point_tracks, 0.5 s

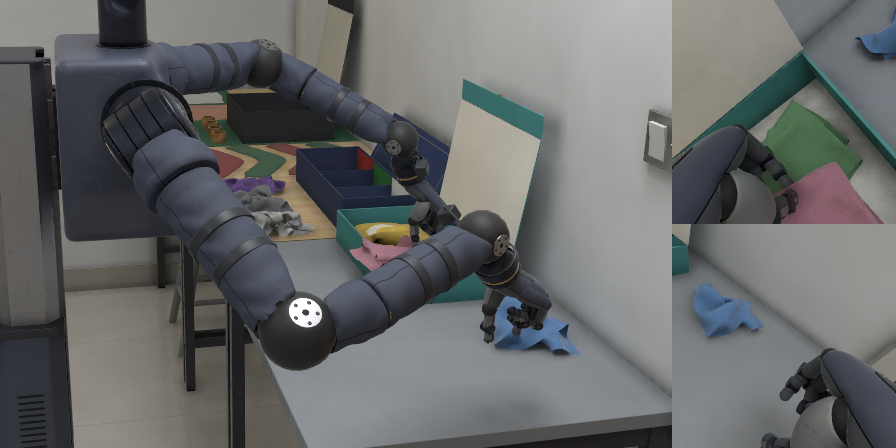R 254 162 1558, -14 85 50, 87 -14 48, 22, tips 15 21 124, 15 73 125, 6 43 74, -10 40 66, -21 39 60. L 169 44 2067, -28 93 23, -92 -20 -33, 0, tips 15 -41 122, 16 -55 123, 7 -45 63, -10 -43 56, -22 -42 51. Base. Camera 1556, 2 -95 -31
0: (521.6, 263.9, 1.498)
1: (491.9, 332.8, 1.548)
2: (513.9, 327.7, 1.568)
3: (0.015, 0.021, 0.124)
4: (0.015, 0.073, 0.125)
5: (0.006, 0.043, 0.074)
6: (-0.010, 0.040, 0.066)
7: (-0.021, 0.039, 0.060)
10: (437.6, 188.6, 2.040)
11: (414.8, 243.9, 2.064)
12: (423.7, 245.8, 2.070)
13: (0.015, -0.041, 0.122)
14: (0.016, -0.055, 0.123)
15: (0.007, -0.045, 0.063)
16: (-0.010, -0.043, 0.056)
17: (-0.022, -0.042, 0.051)
base: (0.000, 0.000, 0.000)

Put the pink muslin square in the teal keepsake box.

0: (521.7, 264.0, 1.498)
1: (492.0, 332.9, 1.548)
2: (513.9, 327.8, 1.568)
3: (0.015, 0.020, 0.124)
4: (0.015, 0.072, 0.125)
5: (0.006, 0.044, 0.074)
6: (-0.010, 0.040, 0.065)
10: (439.9, 190.5, 2.043)
11: (417.6, 245.9, 2.067)
12: (426.5, 247.7, 2.074)
13: (0.017, -0.048, 0.120)
14: (0.018, -0.049, 0.121)
